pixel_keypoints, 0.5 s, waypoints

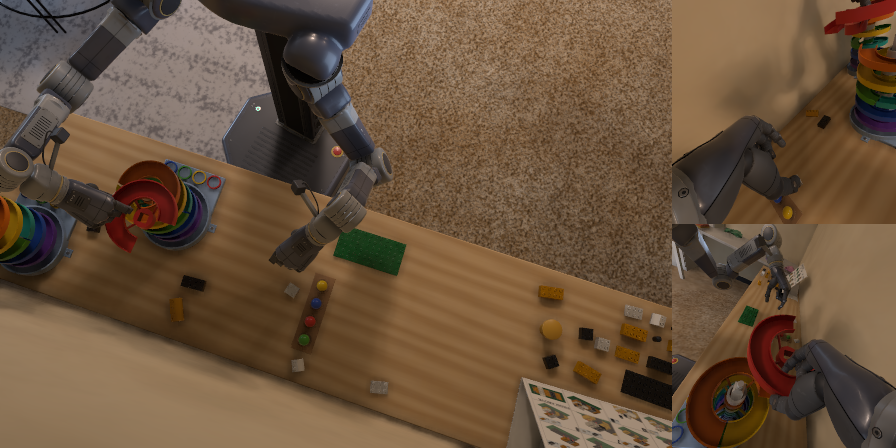R -482 -45 1196, 14 5 99, 84 52 -15, 20, tips 15 23 125, 16 70 125, 6 45 62, -10 43 55, -22 42 51. L -120 59 1268, -24 9 97, 69 -68 24, 31, tips 15 -15 125, 14 -79 125, 6 -44 74, -10 -40 66, -21 -39 60. Base. Camera 2250, 0 -21 -98

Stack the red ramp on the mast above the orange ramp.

R242403526270410522278418525t503520495i502481495m500500500r500500500l500500500 L457532500457523501440548499t500500500m500501499r500500500l500501499 B500500500
